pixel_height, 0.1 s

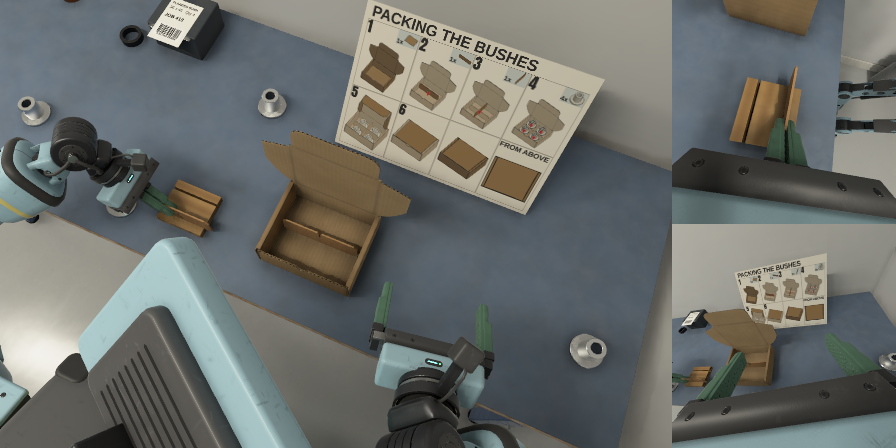R 122 652 129, 20 51 84, 97 1 -24, 110. L -330 945 378, 53 82 -23, -40 1 -92, 2. Base. Camera 990, 0 94 34, 100 0 0

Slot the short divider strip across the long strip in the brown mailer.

R433304338 L164200086500499500498 B500500500
